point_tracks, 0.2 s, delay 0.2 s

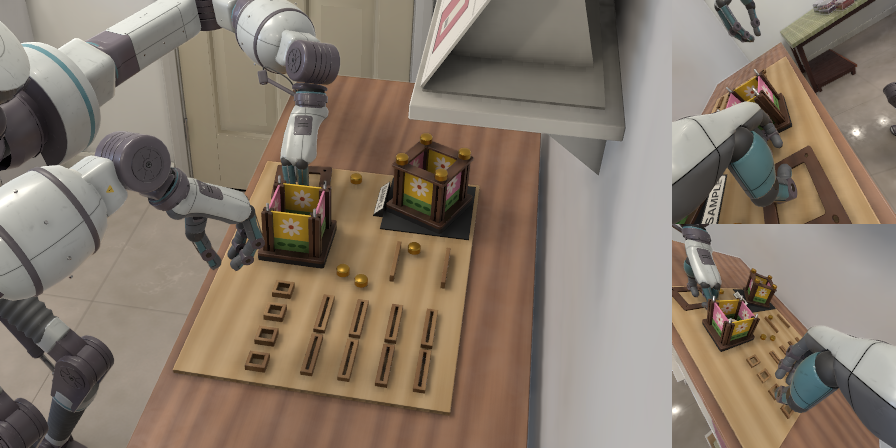R -177 52 1451, 0 77 63, 97 -17 20, 11, tips 21 42 153, 33 74 154, 9 74 154. L -78 -70 1824, -2 76 65, 6 -65 76, 18, tips 24 -31 133, 25 -86 135, 9 -54 93. Base. Camera 1114, 0 -78 -62
0: (217.5, 195.8, 1.375)
1: (213.9, 257.3, 1.448)
2: (233.4, 253.8, 1.455)
3: (0.021, 0.042, 0.153)
4: (0.033, 0.074, 0.154)
5: (0.009, 0.074, 0.154)
10: (295.5, 138.6, 1.746)
11: (296.9, 181.9, 1.839)
12: (295.1, 193.7, 1.810)
13: (0.024, -0.031, 0.133)
14: (0.025, -0.086, 0.135)
15: (0.009, -0.054, 0.093)
base: (0.000, 0.000, 0.000)

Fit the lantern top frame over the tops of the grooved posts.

0: (217.8, 195.9, 1.375)
1: (214.3, 257.4, 1.449)
2: (233.6, 254.0, 1.455)
3: (0.021, 0.041, 0.153)
4: (0.033, 0.073, 0.154)
5: (0.009, 0.073, 0.154)
10: (297.0, 149.6, 1.761)
11: (298.3, 191.5, 1.854)
12: (296.5, 203.6, 1.825)
